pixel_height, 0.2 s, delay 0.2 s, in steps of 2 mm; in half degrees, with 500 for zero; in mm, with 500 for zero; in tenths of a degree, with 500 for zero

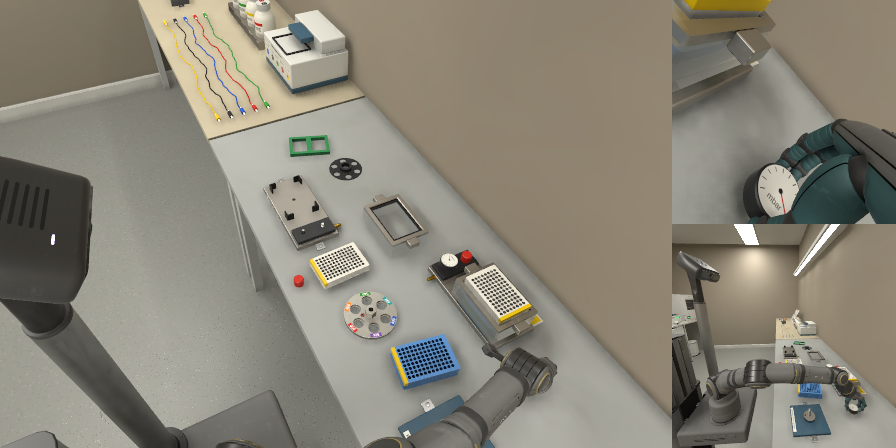R 417 945 400, 0 100 0, 88 1 47, 38, tips 13 13 104, 18 64 105, 3 63 105. Base. Camera 1820, 1 75 66, 100 -1 0

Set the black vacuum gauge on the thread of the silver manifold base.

R530379444500498500485t501512498i500491499m500496499 B500500500
